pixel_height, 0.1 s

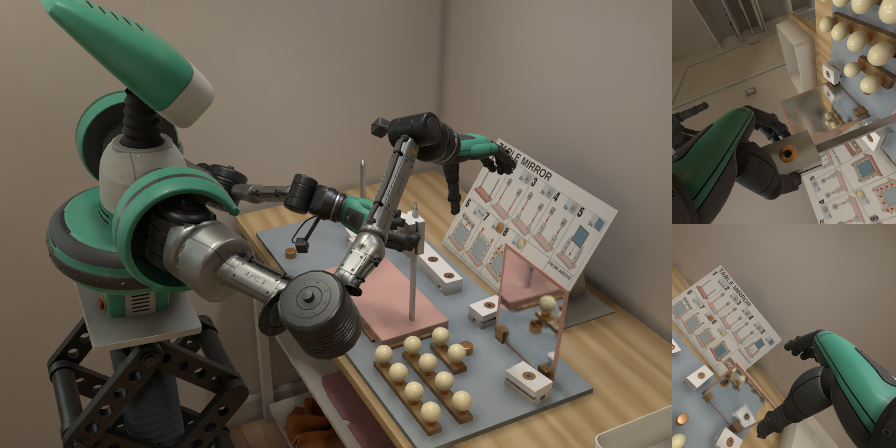R 228 610 1205, 31 94 14, 67 -32 67, 96, tips 15 -12 123, 21 106 124, 4 106 125, -13 107 122, -28 104 102. L 121 772 1326, 85 36 38, -42 2 91, 43, tips 15 -17 124, 24 -74 126, 5 -75 125, -10 -43 56, -22 -42 50. Base. Camera 1026, -1 49 87, 100 2 0

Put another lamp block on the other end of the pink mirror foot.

R474186416t500500500i500500500m500500500r500500500l500500500 L405250213500500500485t501479496i499510498m500510497r500500500l500500500 B500500500
